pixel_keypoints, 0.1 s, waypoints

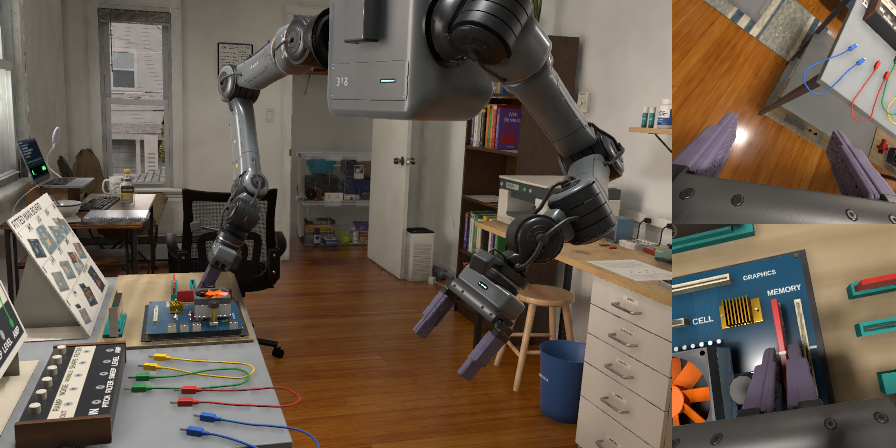R -325 160 1556, -47 88 5, -24 -19 95, 12. L 160 184 931, -62 79 4, -50 -44 74, 94. Camera 517, 3 -98 -18

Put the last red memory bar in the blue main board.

R390519498368586497368581498 L658589501584652500632720500
